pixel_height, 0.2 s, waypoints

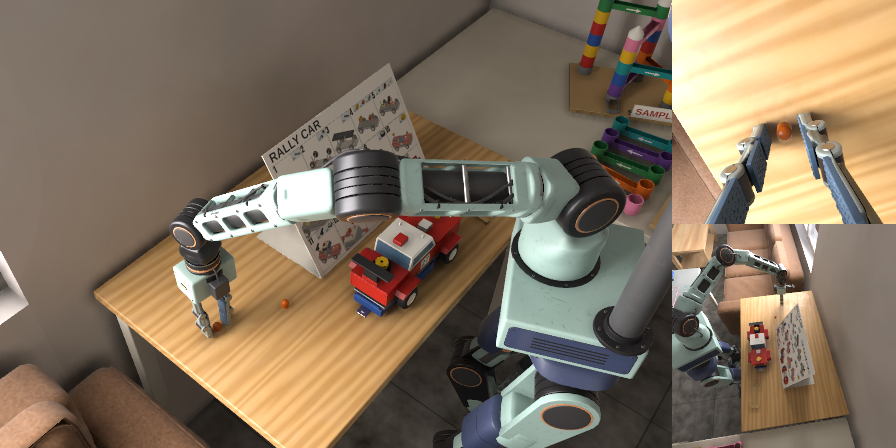R -227 1113 786, 0 100 0, 72 0 69, 33. Base. Camera 1138, 1 73 69, 100 -1 0

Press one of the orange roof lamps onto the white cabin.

R215320025500500500467
